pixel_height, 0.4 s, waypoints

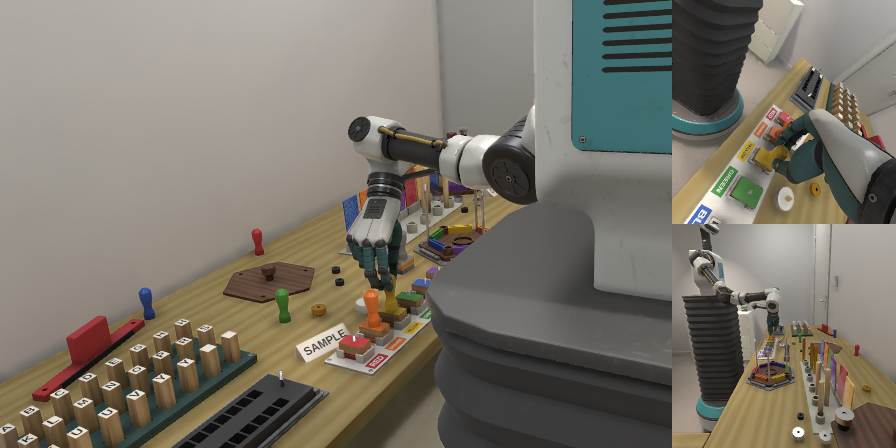R 41 459 1055, 4 100 -3, -48 0 -87, 15, tips 14 29 124, 23 59 125, 6 58 125, -10 43 56, -22 42 51. Base. Camera 546, -3 32 95, 99 10 0

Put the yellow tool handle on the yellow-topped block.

R387279086500543500486t503526491i498483493m500493497r500500500l501499501 B500500500
